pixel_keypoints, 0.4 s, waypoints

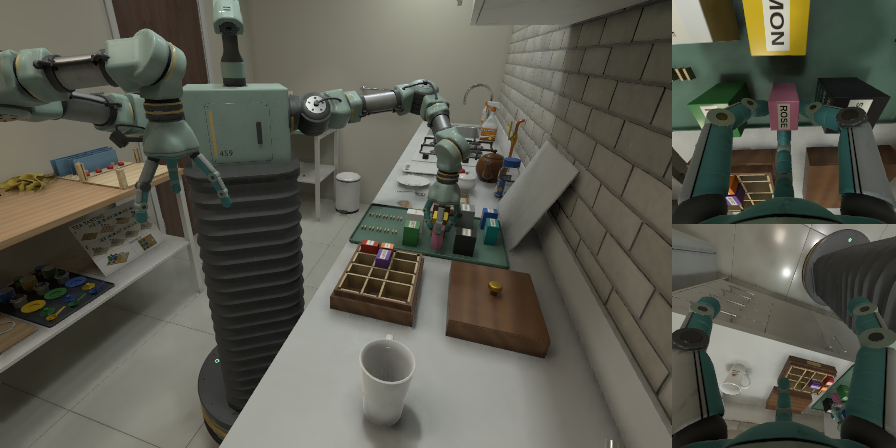R -292 -45 650, -1 90 44, 49 -38 79, 142, tips 0 -82 146, 71 41 146, -71 41 146. L 311 13 1034, -2 90 44, 99 -5 14, 31, tips 0 25 146, 20 -14 146, -19 -11 145. Base. Camera 533, 1 -90 -44

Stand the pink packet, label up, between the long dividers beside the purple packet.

R334368500309485504378445497t500500500i500500500m500500500 L608442493608498493596500495t500490496i488510494m509505496 B500500500
